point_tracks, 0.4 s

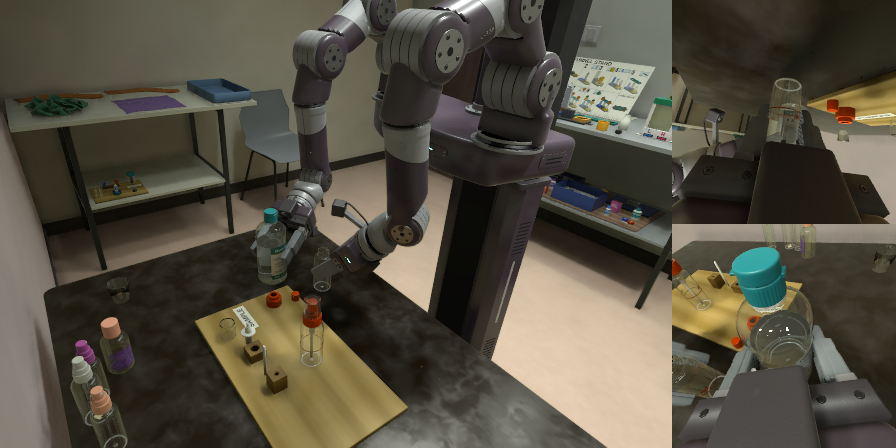R -135 61 862, -39 75 -53, -91 -23 34, 62. L -21 89 840, -64 41 65, -53 38 -76, 36. Base. Camera 537, 4 -88 -48
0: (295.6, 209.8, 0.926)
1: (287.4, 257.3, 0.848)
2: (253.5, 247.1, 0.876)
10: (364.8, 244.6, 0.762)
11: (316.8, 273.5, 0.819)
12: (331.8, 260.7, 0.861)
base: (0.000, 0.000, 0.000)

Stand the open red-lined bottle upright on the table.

0: (295.5, 209.8, 0.926)
1: (286.1, 257.0, 0.849)
2: (254.5, 247.4, 0.875)
10: (364.8, 247.6, 0.765)
11: (317.6, 275.6, 0.824)
12: (331.2, 263.9, 0.863)
